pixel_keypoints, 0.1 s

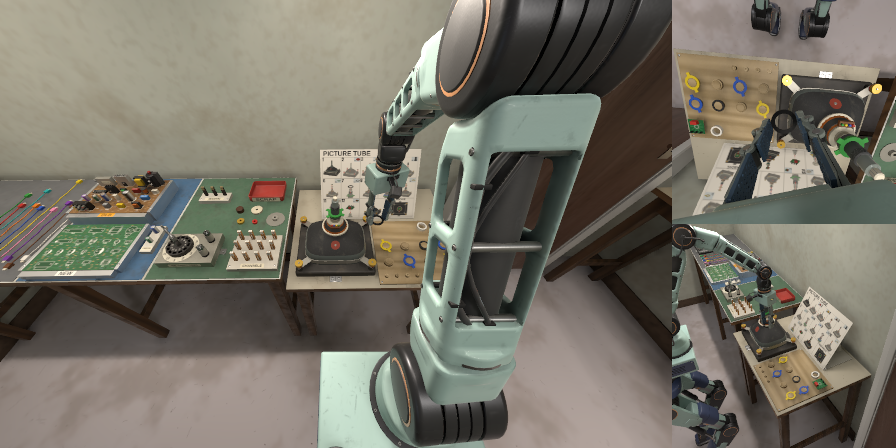R 131 -25 702, 0 66 76, -93 27 -24, 42. Base. Camera 752, 0 -66 -75

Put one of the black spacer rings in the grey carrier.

R535422467538467470523473472 B500500500
